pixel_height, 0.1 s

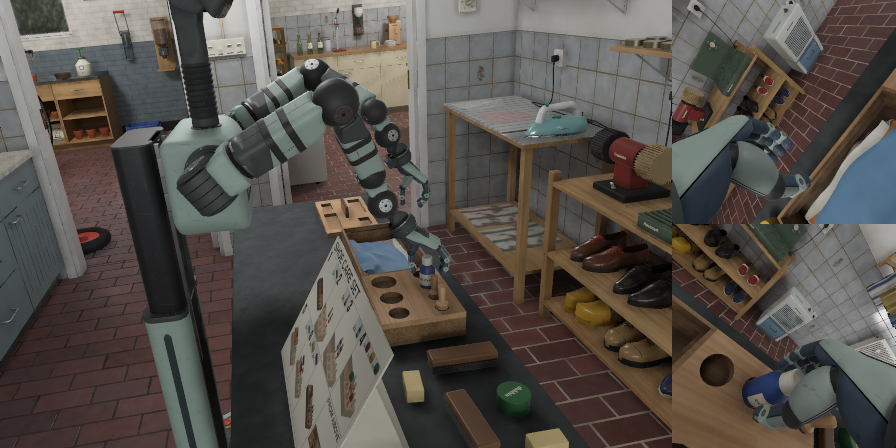R 170 618 1156, 1 100 -1, 100 -1 -7, 54, tips 13 6 104, 18 73 106, 3 73 106, -11 73 102. L 167 546 1413, -21 98 -1, -98 -21 -6, 36, tips 13 -15 105, 18 -63 105, 4 -64 105, -11 -64 102. Base. Camera 728, -3 39 92, 100 8 0

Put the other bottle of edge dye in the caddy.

R426263120500500500501t500500500i500500500m500500500r500500500 L411201182500500500501t500500500i500500500m500500500r500500500 B500500500
